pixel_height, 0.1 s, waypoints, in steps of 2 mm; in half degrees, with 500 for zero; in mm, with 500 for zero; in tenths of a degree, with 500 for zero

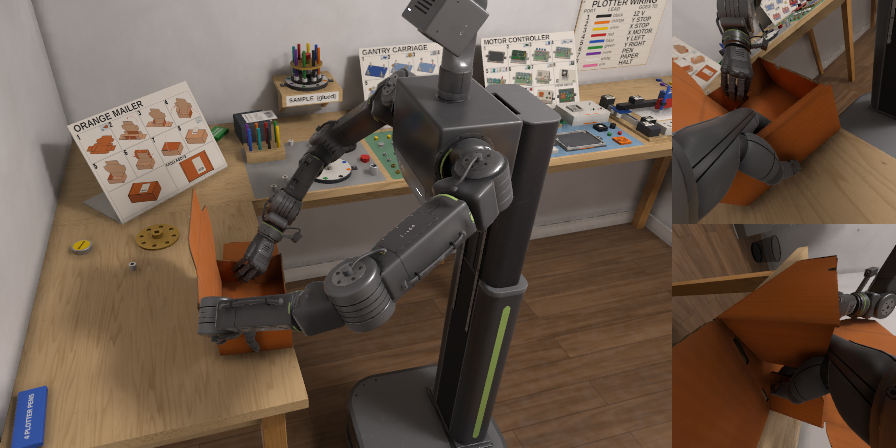R -221 896 1040, -67 74 -5, 8 0 -100, 0, tips 12 30 105, 14 41 105, 4 42 104, -10 40 102, -23 39 92. L -165 898 833, 21 98 -1, 2 -1 -100, 13, tips 14 -27 104, 18 -53 104, 3 -51 103, -10 -52 102, -23 -54 92. Base. Camera 1769, 0 57 82, 100 -1 0

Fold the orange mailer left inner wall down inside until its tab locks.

R243278436500499501500t501514495i502488495m499499499r501498499l500500500 L256343433501500497512t499507500i500497500m500496500r500494500l500494500 B500500500
